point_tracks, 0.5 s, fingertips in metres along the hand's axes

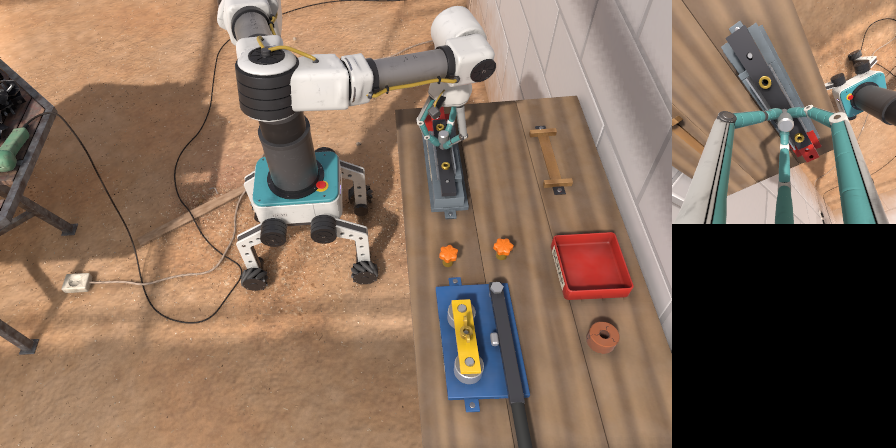R 237 -181 1272, 7 54 84, -52 -70 49, 9, tips 0 -9 199, 9 6 199, -10 7 199. Base. Camera 1865, -11 -59 -80
0: (447.5, 101.8, 1.172)
1: (446.5, 144.7, 1.265)
2: (438.6, 136.5, 1.279)
3 thumb: (0.000, -0.009, 0.199)
4 index: (0.009, 0.006, 0.199)
5 middle: (-0.010, 0.007, 0.199)
base: (0.000, 0.000, 0.000)

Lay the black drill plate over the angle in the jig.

0: (446.9, 104.1, 1.177)
1: (446.1, 146.8, 1.270)
2: (438.0, 138.4, 1.285)
3 thumb: (0.000, 0.005, 0.193)
4 index: (-0.012, -0.003, 0.190)
5 middle: (0.015, -0.006, 0.187)
